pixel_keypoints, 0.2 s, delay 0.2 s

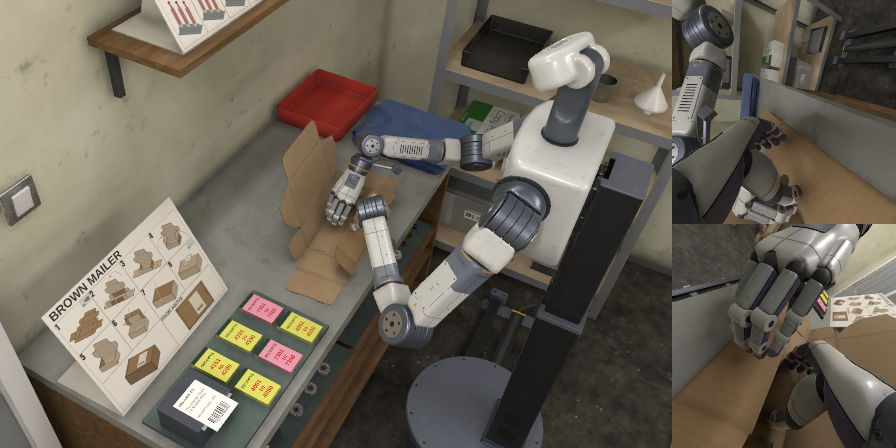R 25 -29 1947, -23 66 72, -38 62 -69, 71, tips 12 4 124, 19 89 125, 4 91 125, -13 93 121, -27 91 108. L 82 -3 1879, -47 31 83, -73 40 -56, 72, tips 12 -5 124, 21 -92 126, 4 -91 126, -12 -92 122, -27 -92 108. Base. Camera 1346, 5 -72 -69

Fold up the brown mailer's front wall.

R516449508513474510501506508t503498500i502502501m500500500r500500500l500501499 L544480504511510504536490506t504511499i500500500m500500500r500500500l500498500 B500500500
